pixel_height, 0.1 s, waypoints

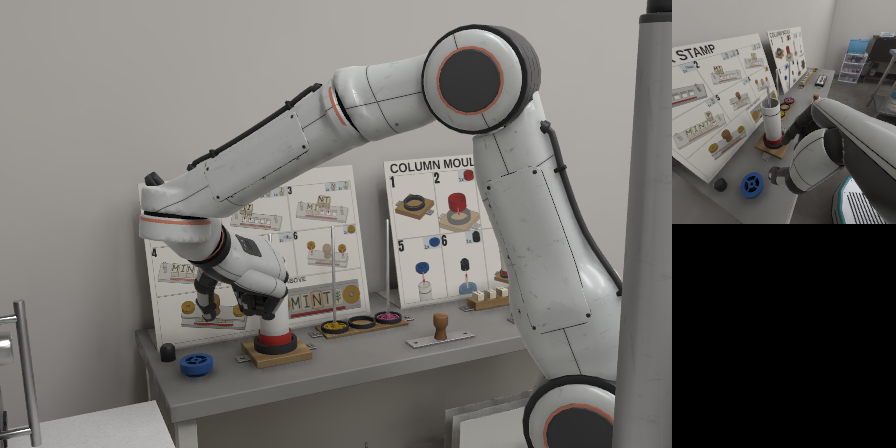R -173 386 1114, -29 82 50, 85 -1 52, 30, tips 21 31 177, 21 102 179, 9 62 105, -14 58 93, -30 55 83. Camera 515, -1 23 97, 100 2 0

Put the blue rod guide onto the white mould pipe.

R223319109499494501513t500490500i500509500m500500500r500500501l500501501
